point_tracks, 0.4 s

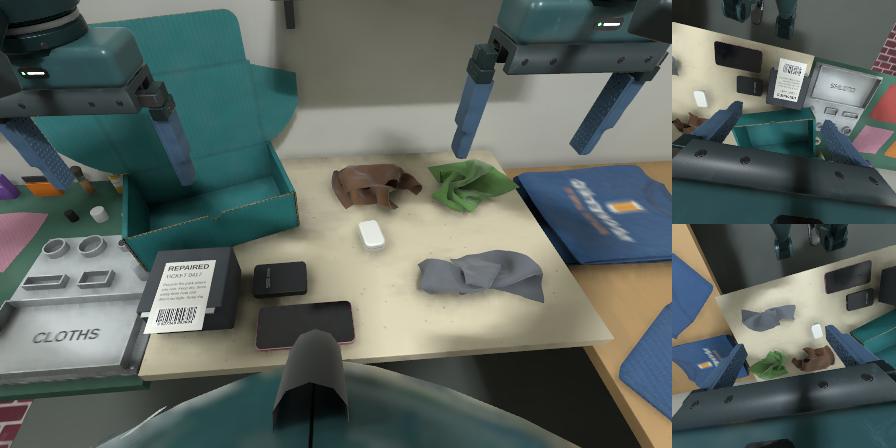R 180 -80 312, 0 67 74, -100 4 -4, 110. L -209 -51 320, 0 67 74, -100 4 -4, 110. Base. Head -3 48. Camera 494, 0 -67 -74
0: (598.3, -10.9, 0.223)
1: (589.0, 137.7, 0.315)
2: (456.2, 141.9, 0.310)
10: (38.9, 37.8, 0.230)
11: (53.3, 173.8, 0.317)
12: (188.9, 169.2, 0.322)
base: (0.000, 0.000, 0.000)
head: (-0.054, 0.838)

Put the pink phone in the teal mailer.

0: (598.1, -11.2, 0.222)
1: (589.0, 137.7, 0.314)
2: (455.8, 141.9, 0.309)
10: (37.4, 37.9, 0.230)
11: (52.3, 174.1, 0.317)
12: (188.1, 169.4, 0.321)
base: (0.018, -0.032, 0.015)
